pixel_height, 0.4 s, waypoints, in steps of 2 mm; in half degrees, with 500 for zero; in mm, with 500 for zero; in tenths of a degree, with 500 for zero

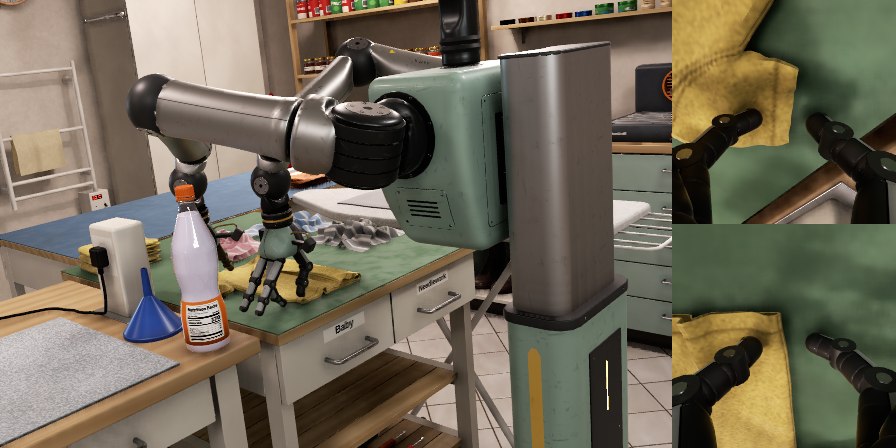R -139 466 1358, 4 100 5, -68 6 -73, 32, tips 0 -26 145, 23 102 129, 0 24 147, -23 102 130. L -322 468 1450, 1 100 7, -14 7 -99, 32, tips 0 26 145, 23 -99 132, 0 -24 147, -23 -102 129. Base. Camera 1347, -2 24 97, 99 10 0

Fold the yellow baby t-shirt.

R291295438500500500501t500500500i500500500m500500500r500501499 L207289438500500500501t500500500i500497497m500500500r500500500 B500500500
